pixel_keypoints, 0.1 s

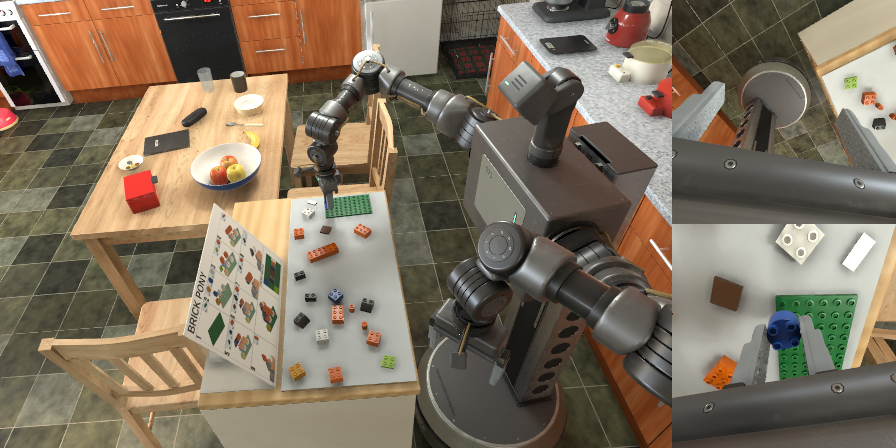R -24 -73 1524, 8 72 69, -28 -65 71, 30. L 233 246 839, 8 71 70, -77 -40 50, 110. Base. Camera 1078, -8 -71 -69

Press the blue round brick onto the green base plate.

R487411525492456531491450517 L634644500 B500500500
